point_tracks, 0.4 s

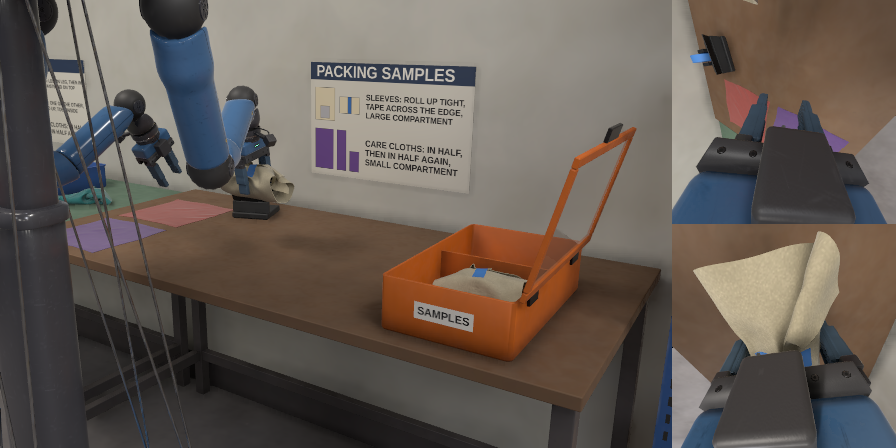R -212 -107 1791, 10 91 41, 54 -40 74, 82. L -440 -128 1787, 27 72 64, -48 68 -56, 45. Base. Camera 560, 0 -96 -27
0: (247.6, 139.0, 1.742)
1: (242.2, 189.4, 1.753)
2: (266.6, 175.8, 1.829)
10: (147.8, 138.0, 1.710)
11: (160.5, 182.4, 1.769)
12: (175.8, 166.6, 1.805)
base: (0.000, 0.000, 0.000)

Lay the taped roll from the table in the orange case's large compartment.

0: (247.0, 137.5, 1.740)
1: (242.8, 187.3, 1.755)
2: (265.0, 175.0, 1.823)
10: (147.2, 138.0, 1.709)
11: (160.0, 182.4, 1.768)
12: (175.2, 166.6, 1.804)
base: (-0.002, -0.010, 0.000)
